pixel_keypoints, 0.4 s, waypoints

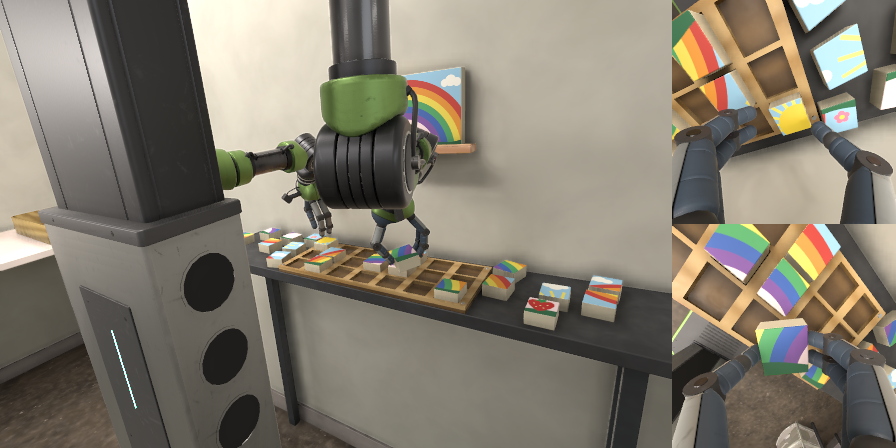R 149 65 825, 28 87 41, 94 -33 7, 45, tips 0 -31 145, 12 31 146, -12 31 146. L -48 9 1085, 22 92 33, -44 -21 87, 60, tips 0 39 145, 12 -38 147, -12 -38 146. Base. Camera 408, -10 -95 -29

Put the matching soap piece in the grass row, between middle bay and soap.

R505463601507534599527532568t500513497i500489497m500489497 L449440579451491575466495590t500500500i500500500m500501500 B500500500
